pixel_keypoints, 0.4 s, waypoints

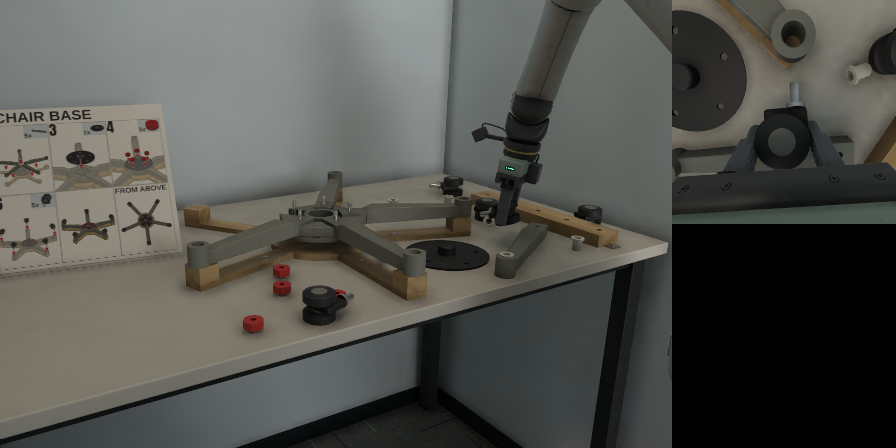R 336 -18 1290, -13 93 35, 48 -25 84, 51. Camera 427, 1 -95 -30

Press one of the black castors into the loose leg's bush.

R644395449666490421675479418
